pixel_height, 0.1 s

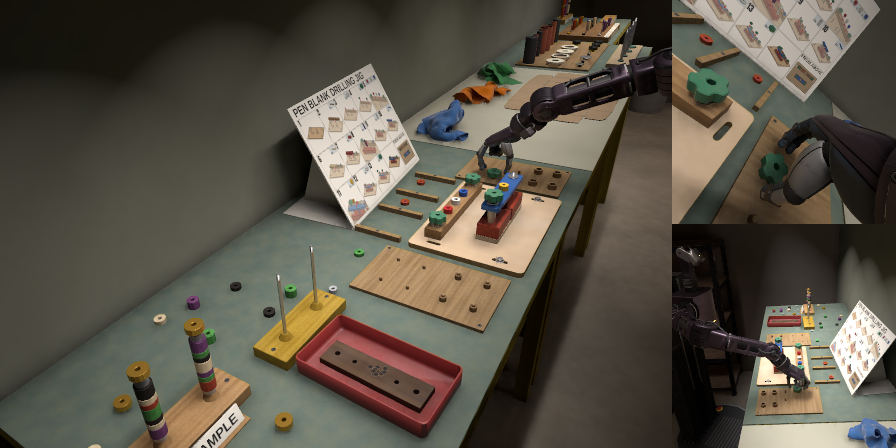R 381 562 1212, 0 100 -1, -79 0 61, 48, tips 13 9 105, 20 70 106, 6 69 105, -8 34 56, -18 33 50. Base. Camera 588, -2 51 86, 100 5 0

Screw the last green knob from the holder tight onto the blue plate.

R493170018500500500501t500499500i500500500r500500500l500500499 B500500500
